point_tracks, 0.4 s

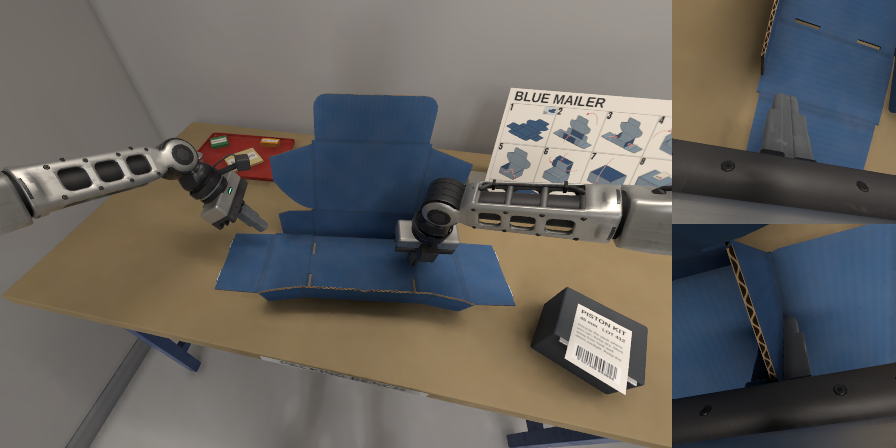R 173 77 606, 1 54 84, 100 5 -4, 3. L -168 3 604, 54 55 64, 1 75 -66, 0. Base. Head 0 49. Camera 522, 0 -66 -75
0: (427.5, 230.0, 0.505)
1: (407.4, 257.5, 0.607)
2: (417.7, 258.0, 0.606)
10: (215.1, 190.4, 0.528)
11: (258.7, 227.6, 0.598)
12: (260.3, 220.8, 0.611)
base: (0.000, 0.000, 0.000)
head: (-0.001, 0.851)

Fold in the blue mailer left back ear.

0: (425.5, 234.7, 0.519)
1: (406.1, 261.0, 0.620)
2: (416.6, 261.5, 0.619)
10: (214.9, 188.4, 0.546)
11: (256.7, 226.4, 0.612)
12: (258.9, 219.7, 0.625)
head: (0.000, 0.850)
